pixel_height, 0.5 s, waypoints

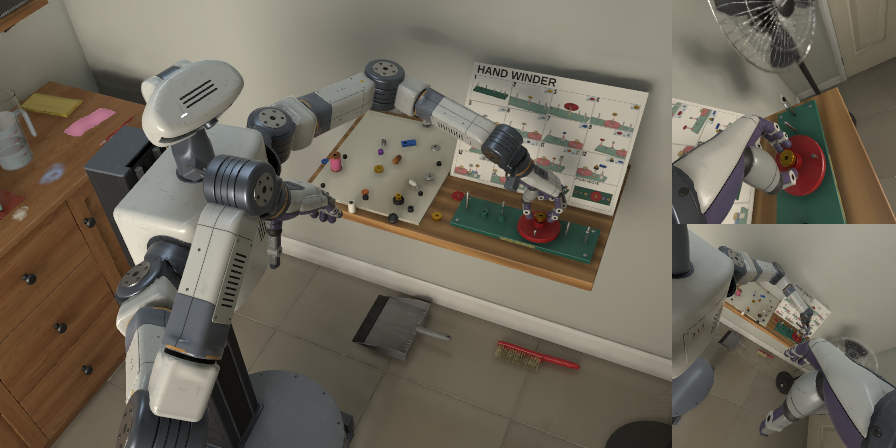R -128 728 722, -1 100 0, 53 0 85, 96, tips 15 -12 123, 21 106 124, 4 106 125, -13 107 122, -28 104 102. L 384 1124 1135, 0 100 0, -99 0 14, 31, tips 15 -24 124, 24 -70 126, 6 -70 125, -10 -40 66, -22 -39 59. Base. Camera 1186, -6 70 71, 100 9 0

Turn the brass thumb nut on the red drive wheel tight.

R296235458 L540214062500386500500t500500500i500499500m500499500r500500500l500500500 B500500500
